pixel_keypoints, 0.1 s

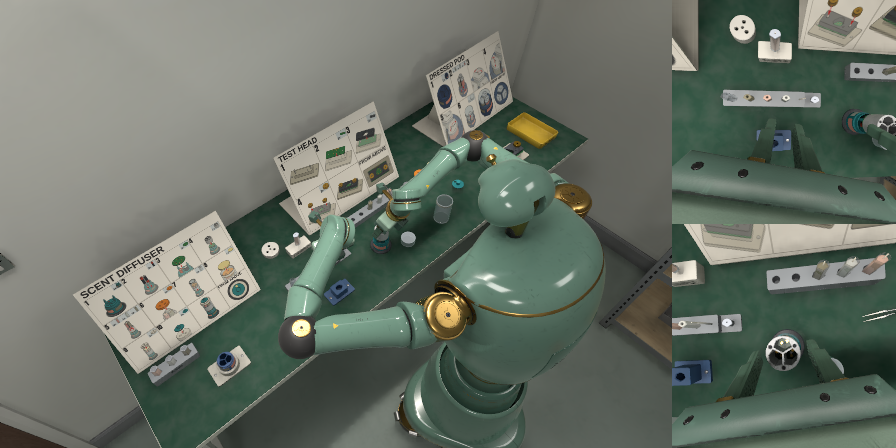R 150 12 1416, -22 39 89, 67 -60 43, 62. L -19 86 1304, -11 32 94, 89 -40 24, 24. Base. Camera 2090, -6 -60 -79

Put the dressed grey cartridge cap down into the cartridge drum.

R558468496537506494551482496 L497525500 B500500500
